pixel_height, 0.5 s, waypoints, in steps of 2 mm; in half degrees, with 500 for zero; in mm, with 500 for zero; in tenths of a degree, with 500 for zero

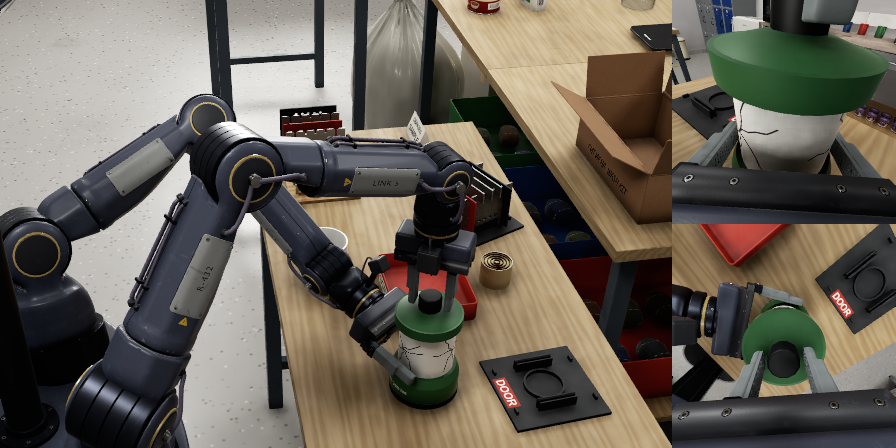R 151 894 1094, 0 100 0, 94 0 -35, 44. L 155 1015 1091, 72 30 -63, -65 -1 -76, 101. Base. Camera 1920, 0 57 82, 100 -1 0

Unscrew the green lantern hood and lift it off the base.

R430297513500569500460 L427357452500500500496 B500500500
